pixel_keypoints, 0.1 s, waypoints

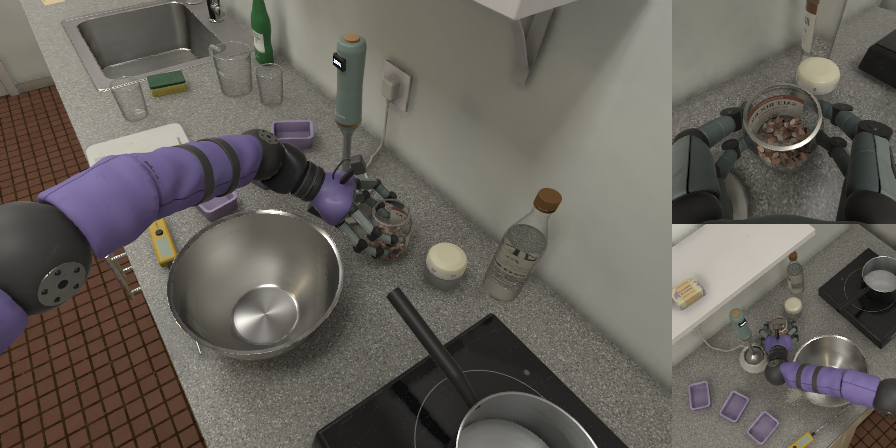R 93 4 725, 84 42 35, -10 74 -67, 59, tips 19 -38 146, 18 37 146, -18 40 146, -18 -41 146. Camera 1432, 2 -67 -75

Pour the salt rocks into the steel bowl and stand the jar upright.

R494420444557451442557492453t500525494i500460486m500460488r500540489
